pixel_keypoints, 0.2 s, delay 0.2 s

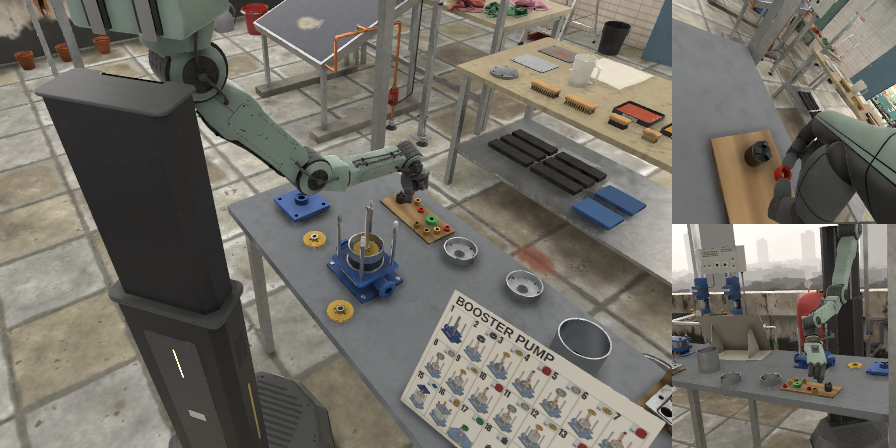R 255 -87 1638, 10 80 59, 37 -58 73, 6, tips 22 38 128, 24 72 130, 8 53 78, -14 50 70. Base. Camera 1049, 0 -76 -65

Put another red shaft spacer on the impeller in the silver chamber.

R573393462572444465574440460t500506498i501494498m500501499r500503497 B500500500
